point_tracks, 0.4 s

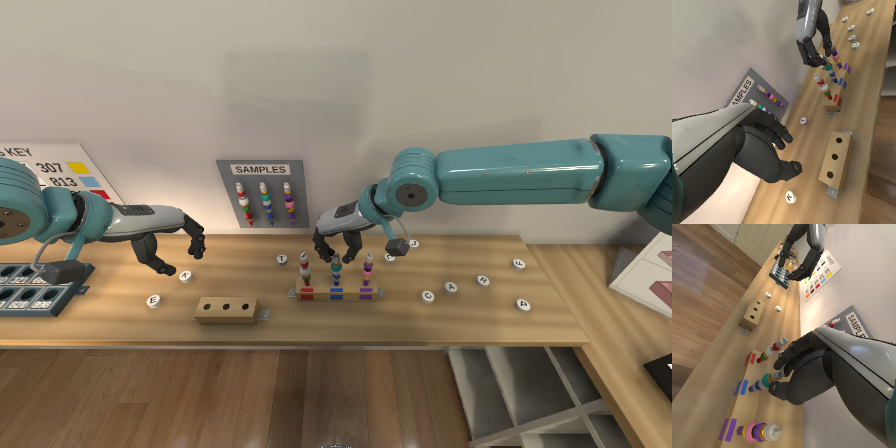R 3 63 512, 1 71 71, -95 -23 23, 18, tips 15 31 124, 24 63 125, 6 63 125. L -264 61 449, 0 71 71, -58 58 -58, 30, tips 15 -24 125, 24 -69 125, 6 -69 125. Base. Head 0 45. Camera 548, 0 -71 -71
0: (336.6, 209.6, 0.427)
1: (345.9, 257.5, 0.508)
2: (327.7, 252.6, 0.517)
3: (0.015, 0.031, 0.124)
4: (0.024, 0.063, 0.125)
5: (0.006, 0.063, 0.125)
10: (145.5, 205.6, 0.364)
11: (167.2, 268.2, 0.434)
12: (194.2, 249.0, 0.463)
13: (0.015, -0.024, 0.125)
14: (0.024, -0.069, 0.125)
15: (0.006, -0.069, 0.125)
base: (0.000, 0.000, 0.000)
head: (0.000, 0.785)

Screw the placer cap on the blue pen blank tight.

0: (336.3, 209.3, 0.428)
1: (345.6, 252.1, 0.517)
2: (327.3, 257.1, 0.509)
5: (0.006, 0.063, 0.126)
10: (145.4, 205.6, 0.364)
11: (167.1, 268.2, 0.434)
12: (194.1, 249.0, 0.463)
13: (0.016, -0.024, 0.125)
